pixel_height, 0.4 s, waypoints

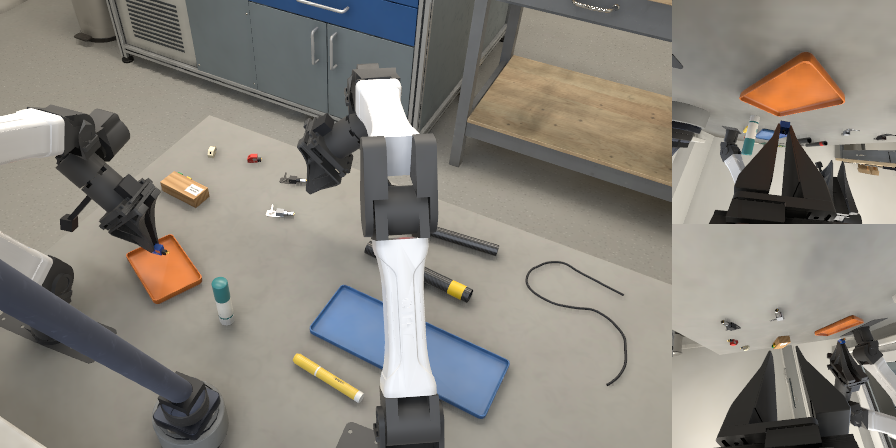R -43 760 850, -74 66 9, -15 -3 -99, 30. L -318 788 728, 65 73 -21, 32 -1 95, 11. Camera 851, 0 71 70, 100 0 0

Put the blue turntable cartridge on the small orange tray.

R313182092500500500500 L151247053500500500496
